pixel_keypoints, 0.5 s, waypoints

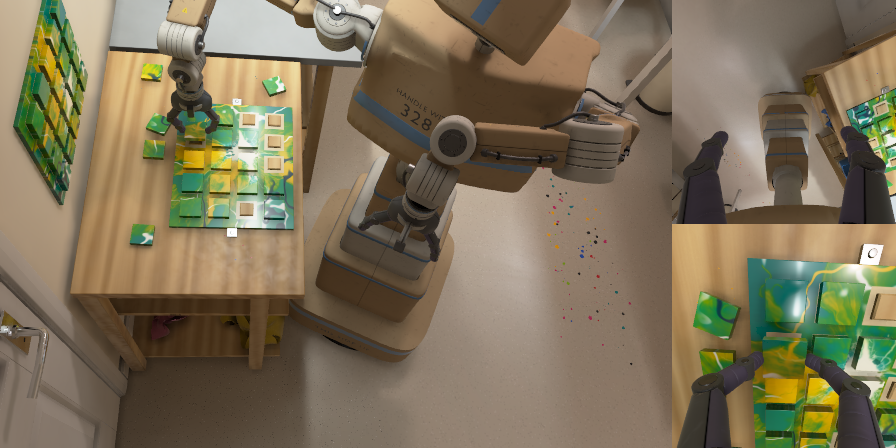R -349 -236 1495, -14 44 89, 99 1 14, 45, tips 0 -31 146, 0 30 146. L 122 32 1162, -13 43 89, -92 -40 6, 126, tips 0 75 146, 0 -74 147. Base. Camera 1328, 14 -43 -89

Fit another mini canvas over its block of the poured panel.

R356315504349359504369361503t500512497i500483496 L577482500527501500597546500 B500500500
